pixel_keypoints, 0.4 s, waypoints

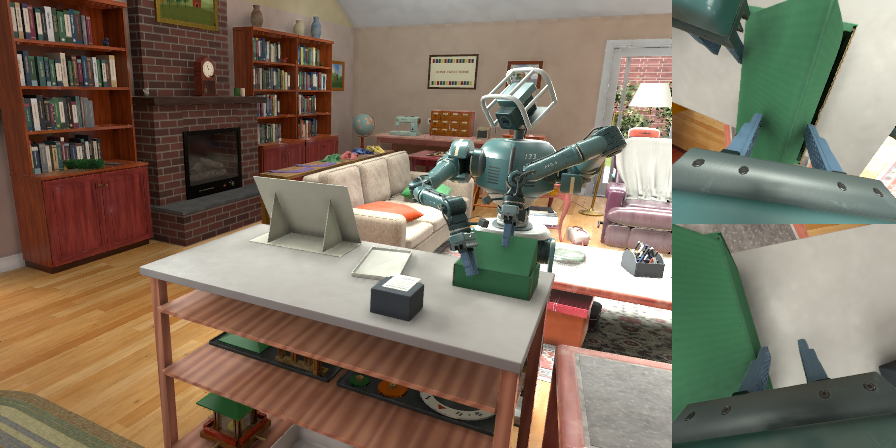R 421 147 1558, 23 96 -15, -55 1 -83, 39. L 554 64 1633, -14 99 -1, 45 8 89, 59. Base. Camera 608, 2 -97 -26

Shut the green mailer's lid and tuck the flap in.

R624514501638569503631572499 L675481515670537499667530506
